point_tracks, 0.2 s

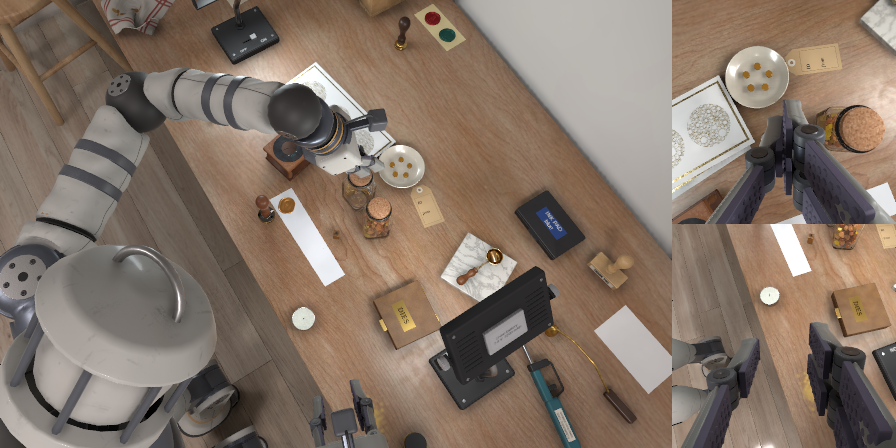R 4 231 698, -12 -29 95, 98 -19 7, 38. L 52 -96 897, 45 20 87, 20 92 -32, 0. Camera 1707, 0 -32 -95
0: (353.0, 472.9, 0.584)
1: (315.9, 410.0, 0.696)
2: (360.6, 400.2, 0.700)
10: (333.4, 139.6, 0.793)
11: (368.4, 169.6, 0.894)
12: (365.6, 158.6, 0.900)

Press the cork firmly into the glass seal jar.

0: (354.1, 471.4, 0.585)
1: (316.8, 408.8, 0.697)
2: (361.5, 399.0, 0.701)
10: (335.5, 144.6, 0.810)
11: (368.8, 173.6, 0.911)
12: (366.1, 162.8, 0.918)
